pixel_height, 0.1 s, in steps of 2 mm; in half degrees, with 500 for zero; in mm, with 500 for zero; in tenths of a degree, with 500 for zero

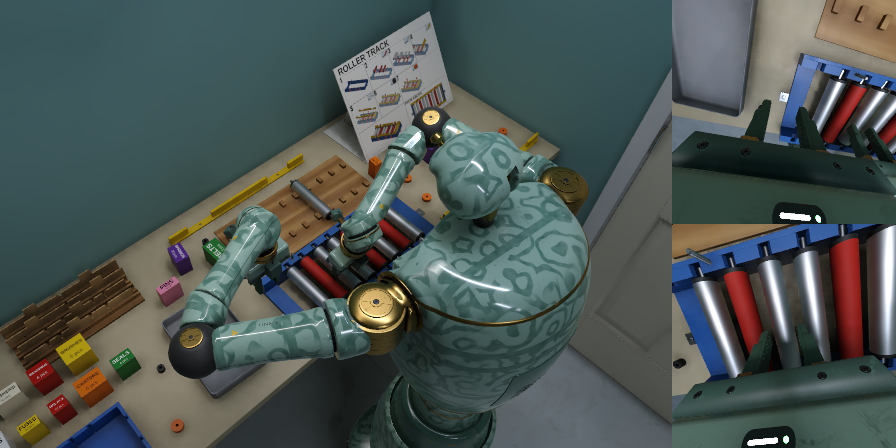R 34 1216 819, -18 97 19, 73 0 68, 36. L -142 1144 724, 1 100 0, 73 0 68, 36. Base. Camera 2134, 1 79 62, 100 -1 0

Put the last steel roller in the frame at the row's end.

R345252479499504500500 L266281495
